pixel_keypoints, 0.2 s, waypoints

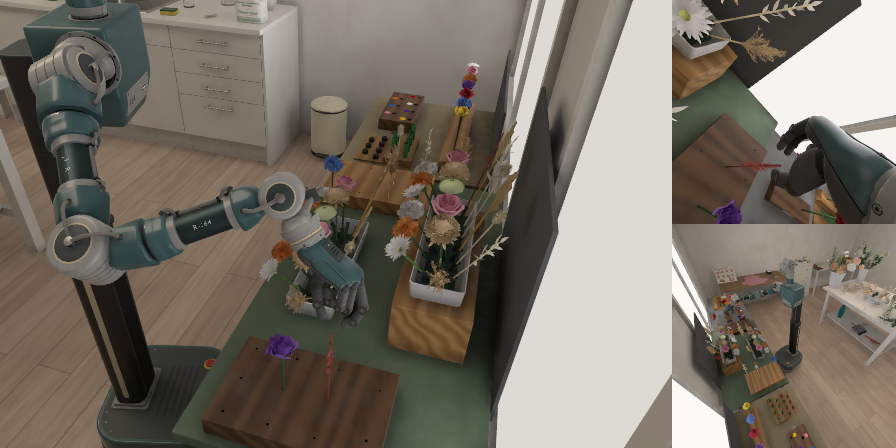R -2 152 854, -12 93 34, 96 20 -20, 28, tips 15 26 124, 23 68 125, 6 68 126, -10 40 66, -21 39 59. Base. Camera 893, 3 -81 -59

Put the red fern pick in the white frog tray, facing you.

R505539502482631503512642502t500497501i500502501m500502500r500500500l500500500 B500500500
